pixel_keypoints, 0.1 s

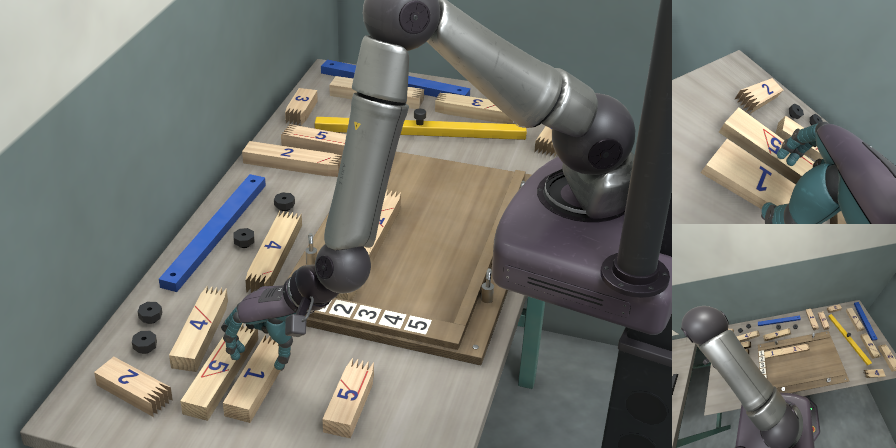R -117 198 1603, -7 79 61, -94 -26 23, 53, tips 15 13 124, 24 80 126, 6 80 125, -10 40 65, -21 39 59. Base. Camera 1148, -2 -81 -59

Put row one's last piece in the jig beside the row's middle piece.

R425615504446714504400691504t500500500i500500500m500500500r500500500l500500500 B500500500
